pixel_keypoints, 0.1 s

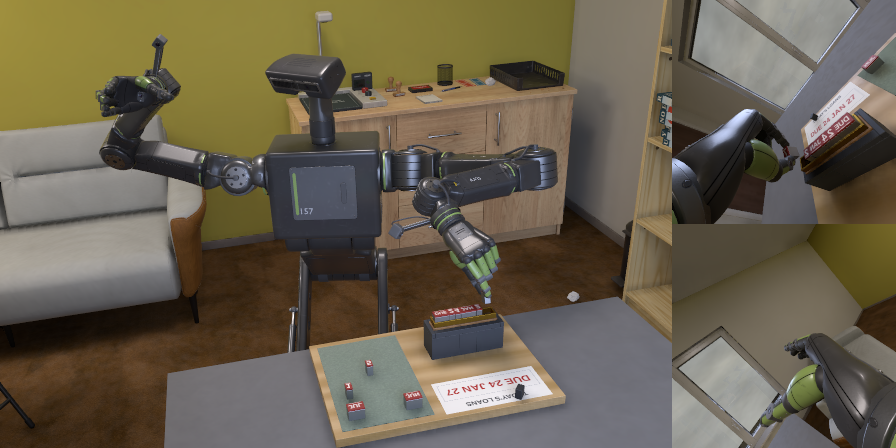R -387 -252 1298, 49 36 -80, -86 5 -51, 96, tips 15 -12 123, 21 106 124, 4 106 125, -13 107 122, -28 104 102. L 288 129 1297, 45 88 13, -16 -6 98, 5, tips 15 -33 124, 16 -61 125, 6 -45 63, -10 -42 56, -22 -41 51. Base. Camera 820, -6 -91 -42

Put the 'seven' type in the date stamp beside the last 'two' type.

R288289500 L618523505643602502647604507t501490497i501510497m500500500r500500500l500500500 B500500500
